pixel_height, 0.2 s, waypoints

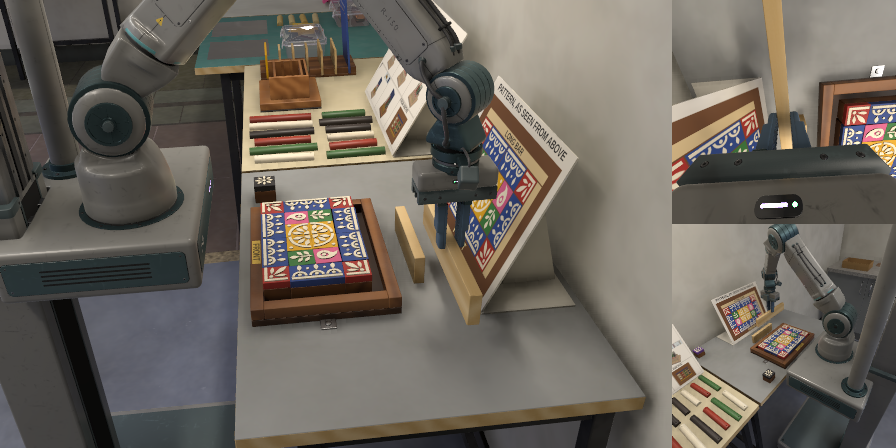R 153 527 827, 0 100 0, -99 0 -11, 17. Base. Camera 640, -1 52 86, 100 3 0

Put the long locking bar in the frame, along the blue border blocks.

R398207124500499500484 B501500500
